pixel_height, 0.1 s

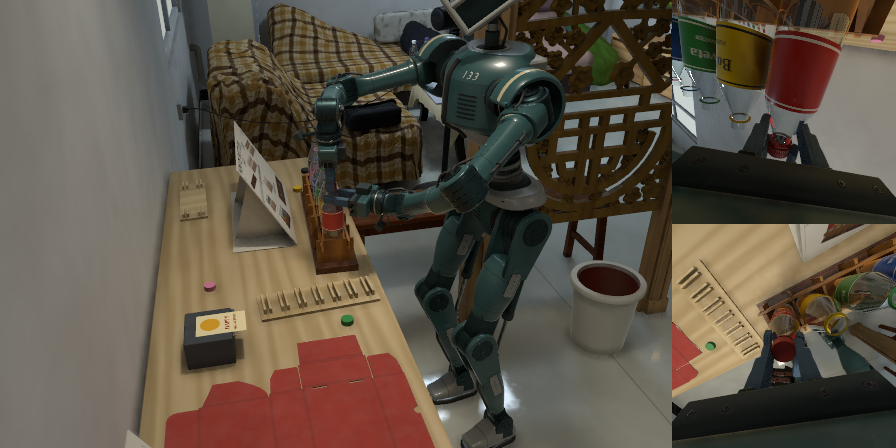R -43 727 1549, 0 100 0, 9 0 100, 30. L -45 761 1549, -93 0 37, -37 0 -93, 37. Base. Camera 971, -2 48 88, 100 4 0

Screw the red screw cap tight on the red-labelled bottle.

R330183246500500500470 L330196206499499499493 B500500500
